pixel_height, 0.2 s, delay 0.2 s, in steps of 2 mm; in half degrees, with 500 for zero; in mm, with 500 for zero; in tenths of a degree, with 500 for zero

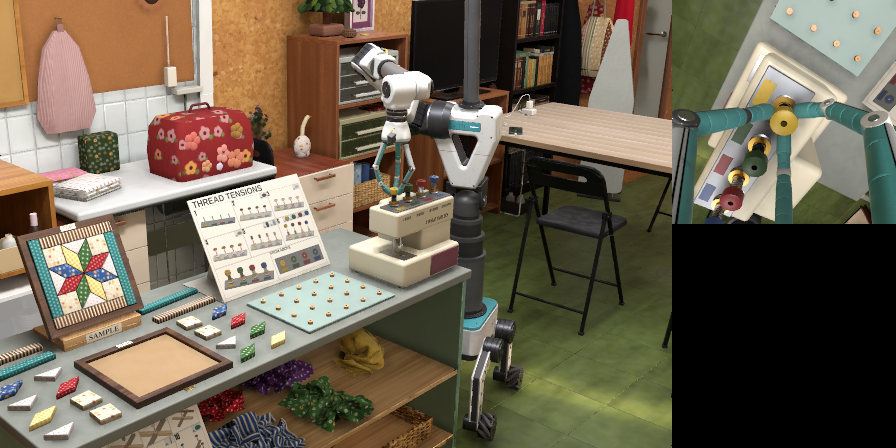R 174 677 2305, 0 100 0, -73 0 68, 22, tips 0 -17 199, 15 8 199, -16 9 199. Base. Camera 1717, 0 32 95, 100 -1 0

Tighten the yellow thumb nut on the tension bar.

R393189520500422500506t500496500i503502500m497502500 B500500500
